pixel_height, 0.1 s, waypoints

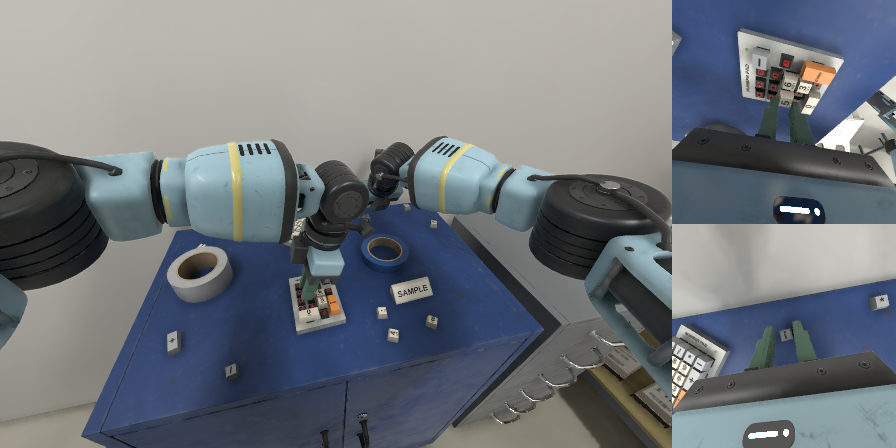R 89 396 580, -14 86 50, 97 0 26, 25. L -55 381 292, -28 96 -7, 26 0 -97, 17. Base. Camera 435, 0 62 79, 100 0 0

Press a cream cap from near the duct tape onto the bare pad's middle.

R366212023500500500500 L306294033500499499495
